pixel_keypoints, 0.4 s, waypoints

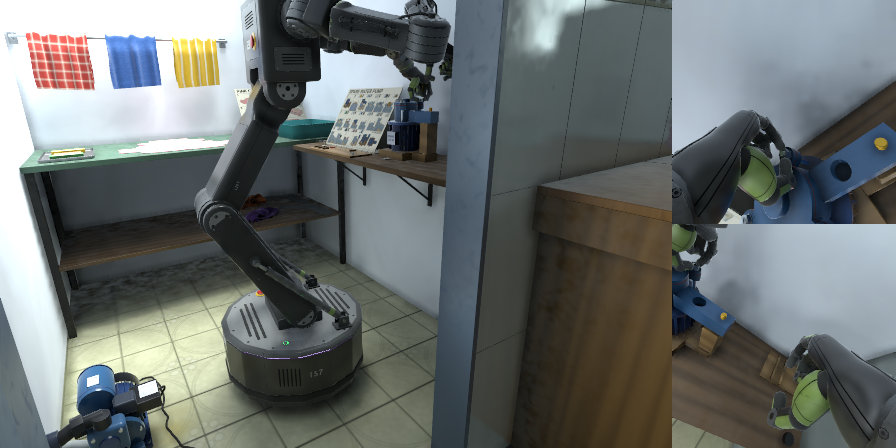R 322 -440 1258, 4 95 31, 87 -19 46, 23, tips 17 21 106, 17 73 107, 6 44 74, -10 40 66, -21 39 60. L 322 -465 1555, 3 95 32, -89 17 -43, 5, tips 17 -33 106, 18 -61 107, 7 -45 64, -10 -41 57, -22 -41 51. Base. Camera 1027, -3 -95 -32

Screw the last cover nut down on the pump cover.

R603225499595288497608288501t500500500i500501500m500500500r500500500l500500500 L583269498583319491582318506t500504500i499499500m499501510r500500507l501502508 B500500500
